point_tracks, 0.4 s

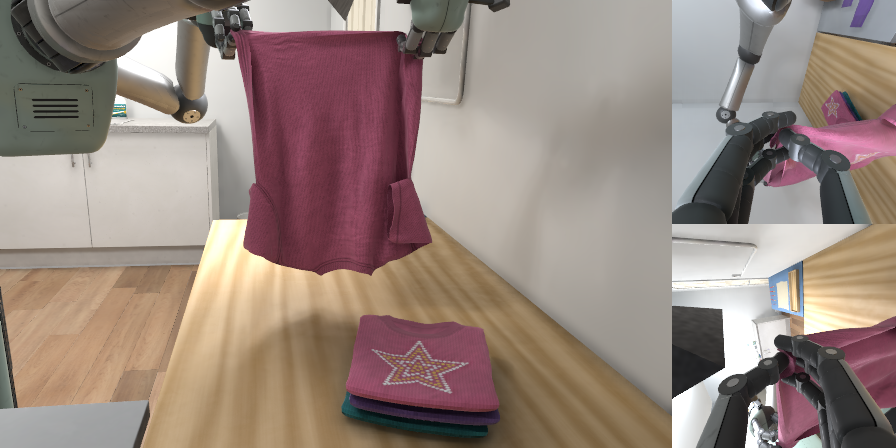R 126 -292 816, -13 16 98, 3 99 -16, 0, tips 0 -3 142, 23 -1 143, 0 14 148, -23 1 143. L -166 -307 843, 39 50 -77, -13 86 49, 0, tips 0 3 142, 23 4 143, 0 -14 149, -23 4 143. Base. Camera 398, 3 -96 -27
0: (440.6, -8.6, 0.699)
1: (415.2, 31.2, 0.818)
2: (415.9, 43.1, 0.814)
3: (0.000, -0.003, 0.142)
4: (0.023, -0.001, 0.143)
5: (0.000, 0.014, 0.148)
6: (-0.023, 0.001, 0.143)
10: (216.9, 18.9, 0.936)
11: (232.5, 39.8, 0.848)
12: (232.9, 27.0, 0.838)
13: (0.000, 0.003, 0.142)
14: (0.023, 0.004, 0.143)
15: (0.000, -0.014, 0.149)
16: (-0.023, 0.004, 0.143)
base: (0.000, 0.000, 0.000)

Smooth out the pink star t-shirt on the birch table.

0: (440.9, -8.6, 0.697)
1: (415.5, 31.2, 0.816)
2: (416.2, 43.1, 0.813)
3: (0.000, 0.008, 0.136)
4: (0.023, 0.000, 0.143)
5: (0.000, -0.002, 0.142)
6: (-0.023, 0.000, 0.143)
10: (216.8, 18.9, 0.936)
11: (232.3, 39.8, 0.848)
12: (232.7, 27.0, 0.838)
13: (0.000, -0.009, 0.136)
14: (0.023, 0.003, 0.143)
15: (0.000, 0.004, 0.142)
16: (-0.023, 0.003, 0.143)
base: (0.000, 0.000, -0.001)
